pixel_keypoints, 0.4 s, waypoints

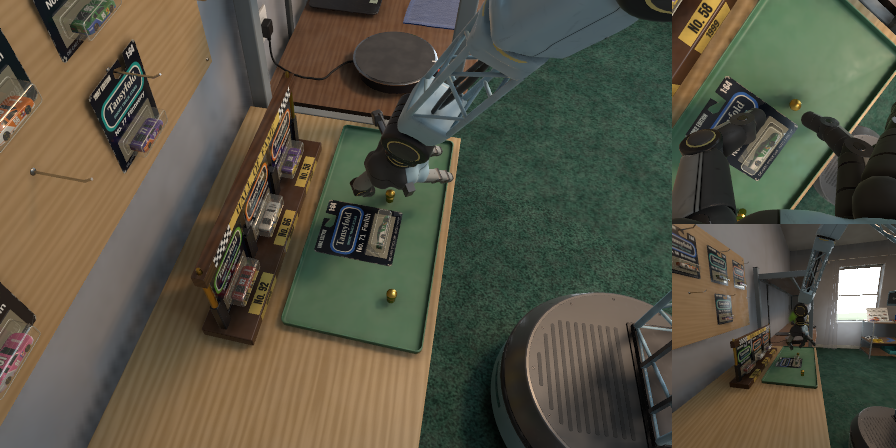R 102 -82 1063, -6 23 97, 94 -31 14, 44, tips 0 -35 175, 30 125 157, 0 33 178, -30 125 157. Base. Camera 1700, -2 -57 -82

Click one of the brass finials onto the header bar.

R568424534544455531568441531t500501500i500500500m500499500r500500500
